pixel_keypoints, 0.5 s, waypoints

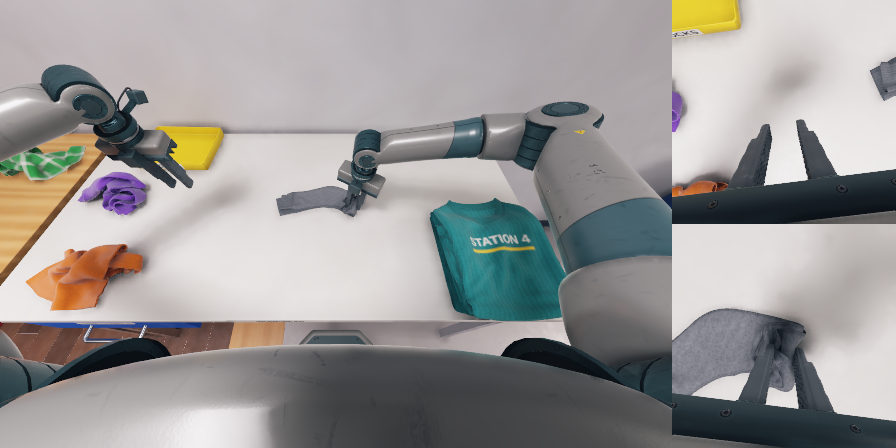R 64 -70 768, -5 41 91, 88 45 -16, 27. L -427 -114 612, -1 39 92, 100 1 0, 36. Base. Head 0 57. Camera 1428, 0 -54 -84

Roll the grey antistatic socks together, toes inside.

R520438506511465504521470506 L310392501 B500500500 E500500
